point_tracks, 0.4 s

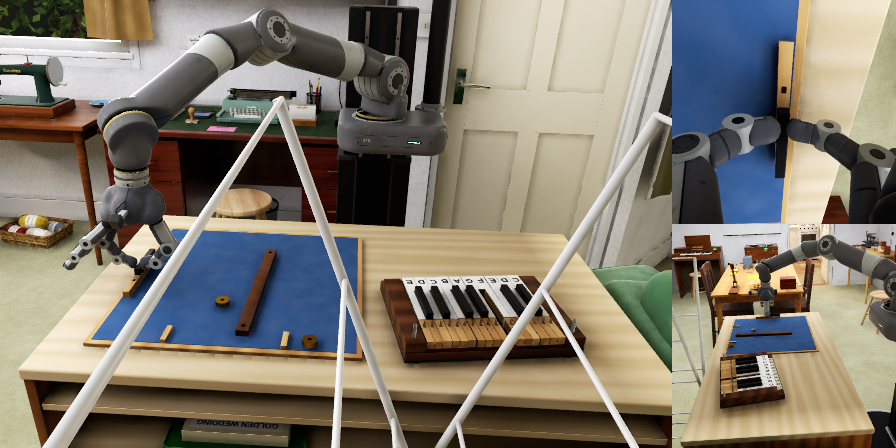R -388 82 1065, -9 90 42, -100 -10 0, 5, tips 0 -16 158, 30 120 161, 0 13 160, -30 120 161. Base. Camera 570, 3 -91 -42
0: (133.5, 208.6, 1.015)
1: (143.9, 265.2, 1.065)
2: (131.3, 264.0, 1.065)
3: (0.000, -0.016, 0.158)
4: (0.030, 0.120, 0.161)
5: (0.000, 0.013, 0.160)
6: (-0.030, 0.120, 0.161)
base: (0.000, 0.000, 0.000)

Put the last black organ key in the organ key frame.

0: (132.8, 201.9, 1.009)
1: (142.1, 259.0, 1.060)
2: (131.9, 258.0, 1.059)
3: (0.000, -0.010, 0.155)
4: (0.030, 0.107, 0.170)
5: (0.000, 0.003, 0.155)
6: (-0.030, 0.110, 0.169)
